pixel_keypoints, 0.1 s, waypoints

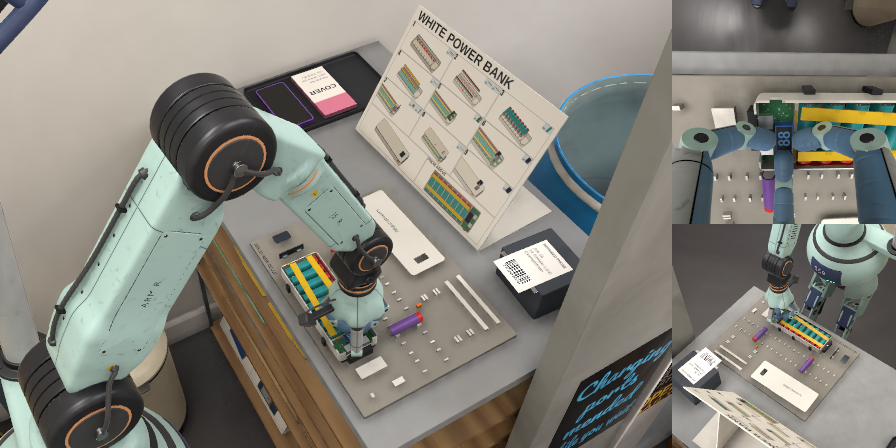R 32 185 1216, 0 64 77, -1 -77 64, 15, tips 0 -17 133, 15 9 133, -11 6 133. Base. Camera 1062, 0 -67 -74

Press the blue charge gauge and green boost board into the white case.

R520602500518680497517645502t500495500i504502500m494503500 B500500500
